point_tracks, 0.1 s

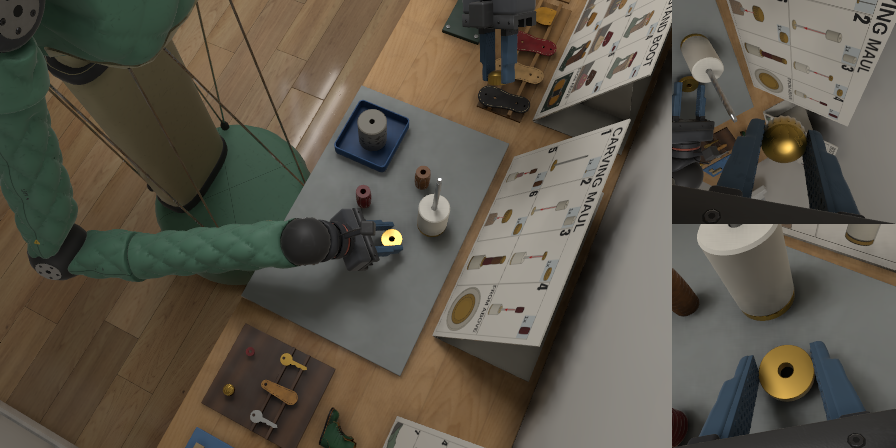R 109 27 1243, 78 -2 63, 31 88 -36, 41. L 257 -238 998, 11 91 40, 51 29 -81, 31. Camera 1213, -8 -36 -93
0: (343.3, 238.9, 1.168)
1: (384.9, 223.2, 1.254)
2: (395.5, 250.4, 1.232)
10: (496.7, -7.0, 0.950)
11: (509.2, 74.6, 0.977)
12: (486.0, 71.4, 1.019)

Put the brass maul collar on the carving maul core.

0: (343.5, 230.4, 1.128)
1: (387.0, 216.6, 1.213)
2: (396.6, 240.1, 1.194)
10: (496.7, -7.3, 0.950)
11: (502.0, 73.3, 0.989)
12: (492.8, 72.1, 1.006)
